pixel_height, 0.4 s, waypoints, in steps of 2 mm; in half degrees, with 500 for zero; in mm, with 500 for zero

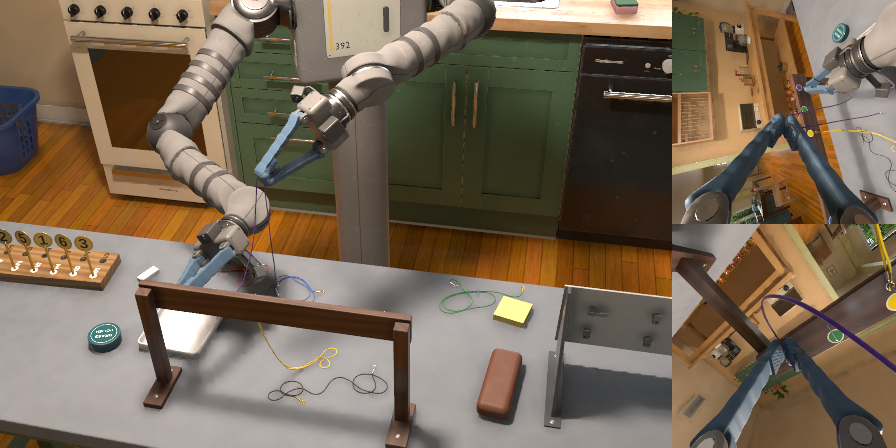R -320 953 1093, -40 4 -92, 79 -50 -36, 1. L -163 779 1193, -73 41 -55, 38 91 17, 0. Camera 1965, -3 60 80, 100 5 0

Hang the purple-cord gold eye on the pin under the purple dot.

R181293506500500500515 L264174593
